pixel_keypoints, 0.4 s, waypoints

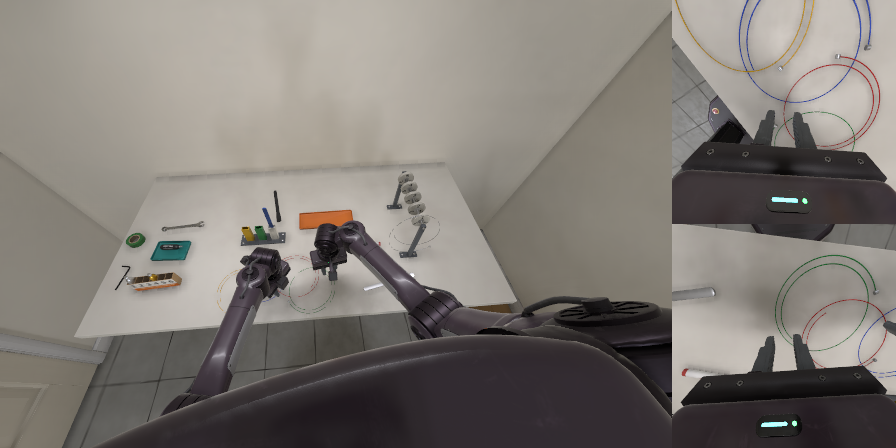R -24 161 839, 0 59 81, -97 21 -16, 26. L -194 223 822, 0 59 81, 47 -71 52, 26. Base. Camera 846, 0 -59 -81

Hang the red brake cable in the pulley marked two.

R491542500 L440581542449596533443608541 B500500500
